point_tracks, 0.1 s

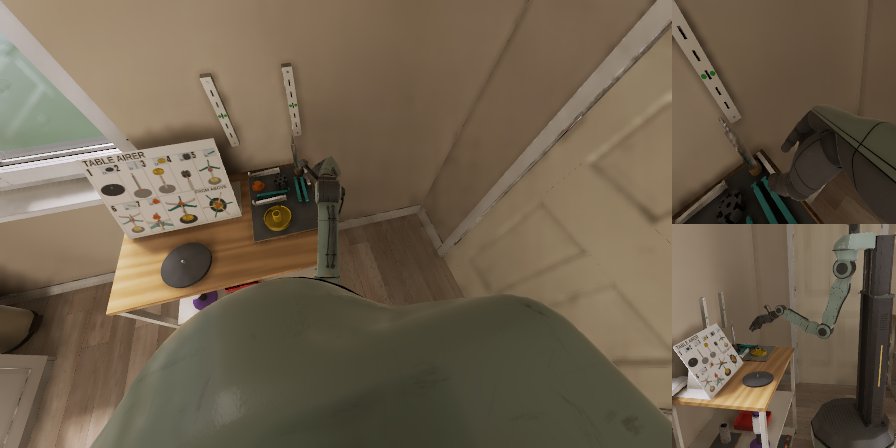R -88 -201 887, -59 -8 80, 65 -64 41, 25, tips 20 26 148, 20 87 150, 8 52 89, -13 48 80. Base. Camera 797, 0 -52 -86
0: (329.9, 166.3, 0.791)
1: (307.5, 173.1, 0.878)
2: (315.6, 166.6, 0.896)
3: (0.020, 0.026, 0.148)
4: (0.020, 0.087, 0.150)
5: (0.008, 0.052, 0.089)
6: (-0.013, 0.048, 0.080)
base: (0.000, 0.000, 0.000)

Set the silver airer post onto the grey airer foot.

0: (328.9, 162.1, 0.839)
1: (306.9, 170.2, 0.923)
2: (314.2, 163.8, 0.943)
5: (0.008, 0.052, 0.090)
